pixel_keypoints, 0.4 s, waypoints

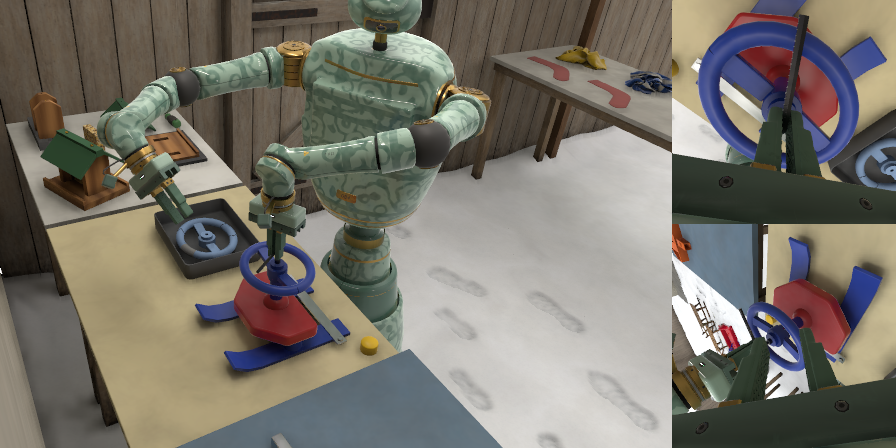R -324 -20 1256, 56 82 13, -66 35 67, 30. L -130 60 1289, -9 83 56, -89 -31 33, 6. Base. Camera 1788, 8 -83 -55

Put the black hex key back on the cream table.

R311413500 L442466497436535495444538499
